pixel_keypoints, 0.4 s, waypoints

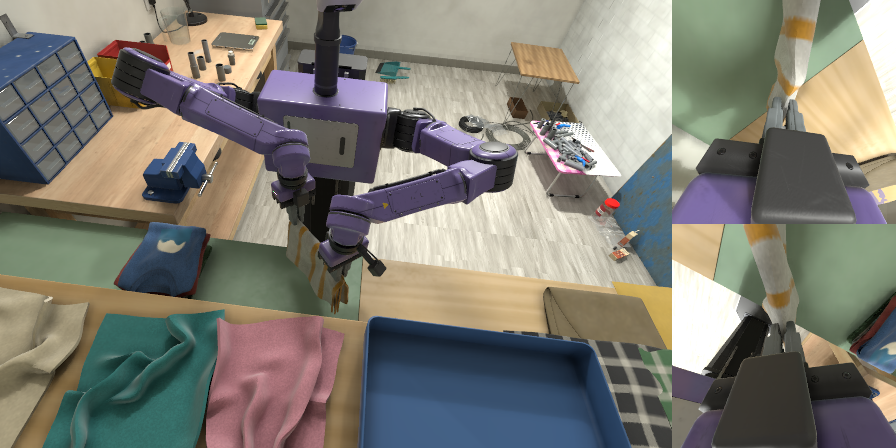R -103 -17 897, -2 68 73, -83 39 -39, 9. L 6 111 798, -9 61 79, 83 -39 40, 10. Base. Camera 1686, 6 -65 -76

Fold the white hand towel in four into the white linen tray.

R446437464454487469449494469 L517512494512554494506563494 B500500500
